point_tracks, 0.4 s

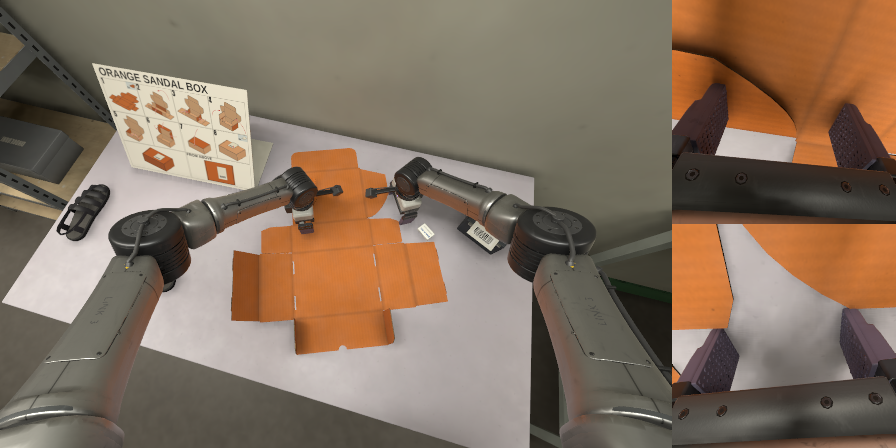R 196 -56 873, 1 36 93, -24 -91 35, 94. L -91 -29 853, 0 35 94, 13 93 -35, 94. Base. Head 0 69. Camera 805, 0 -36 -93
0: (408.2, 185.6, 0.761)
1: (405.3, 221.5, 0.853)
2: (393.5, 188.5, 0.893)
10: (299.6, 195.6, 0.740)
11: (306.3, 231.2, 0.833)
12: (302.7, 196.2, 0.872)
base: (0.000, 0.000, 0.000)
head: (0.000, 1.200)

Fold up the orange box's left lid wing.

0: (403.6, 186.1, 0.757)
1: (400.7, 222.0, 0.849)
2: (388.9, 189.0, 0.889)
10: (299.8, 197.0, 0.746)
11: (306.0, 233.1, 0.836)
12: (302.8, 198.3, 0.878)
head: (-0.002, 1.199)
